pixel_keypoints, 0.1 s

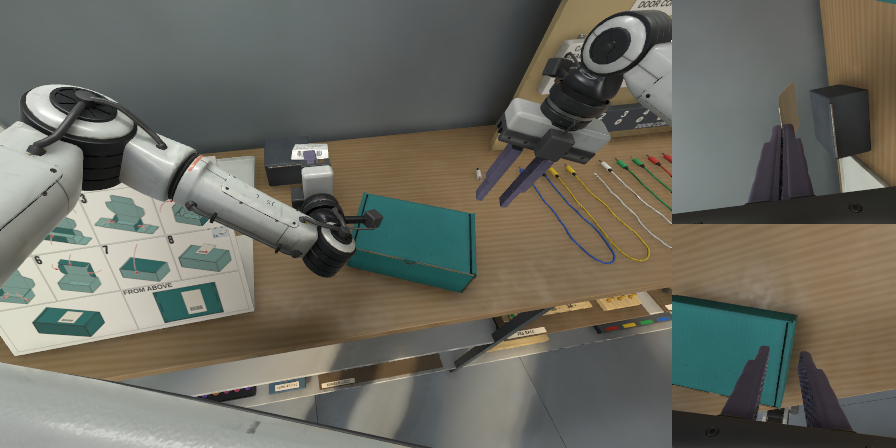R 292 -53 534, -14 58 80, 96 29 -5, 34. L -54 -136 594, -17 -67 73, 0 74 68, 0. Base. Head 10 52. Camera 554, 0 -62 -79

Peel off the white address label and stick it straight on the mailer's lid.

R701378501 L499464431494417447494408455 B500500500 E499499
